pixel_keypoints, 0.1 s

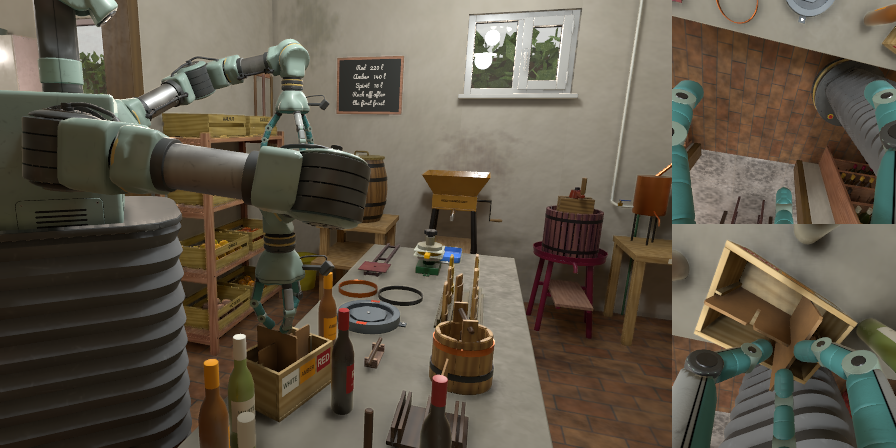R -108 192 878, -2 98 22, -57 17 -81, 23, tips 0 -20 147, 16 9 146, -16 10 146. L -122 -219 1263, -2 98 22, 41 20 -89, 142, tips 0 82 147, 71 -41 147, -71 -41 147. Base. Camera 536, 2 -98 -22

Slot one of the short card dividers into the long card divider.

R443573505452653507436668502t500499500i501502501m499500501 L456317500 B500500500
